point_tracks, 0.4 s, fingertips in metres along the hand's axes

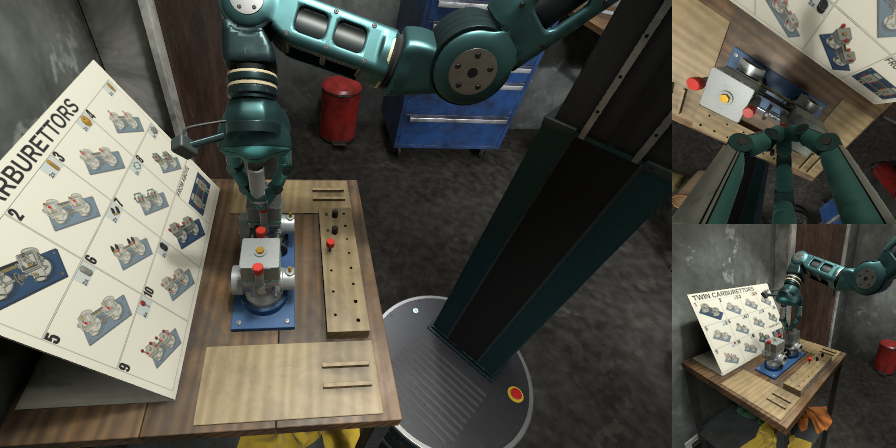R -112 -40 546, -8 69 72, -11 -72 69, 0, tips 0 -7 153, 7 4 153, -6 3 152. Base. Camera 520, 8 -69 -72
0: (254.0, 125.8, 0.460)
1: (260.2, 201.0, 0.539)
2: (260.6, 192.1, 0.553)
3 thumb: (0.000, -0.007, 0.153)
4 index: (0.007, 0.004, 0.153)
5 middle: (-0.006, 0.003, 0.152)
base: (0.000, 0.000, 0.000)

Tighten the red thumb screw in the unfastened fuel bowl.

0: (254.5, 130.8, 0.465)
1: (249.9, 205.4, 0.542)
2: (272.2, 194.7, 0.561)
3 thumb: (0.000, 0.015, 0.140)
4 index: (-0.018, -0.010, 0.135)
5 middle: (0.018, -0.011, 0.134)
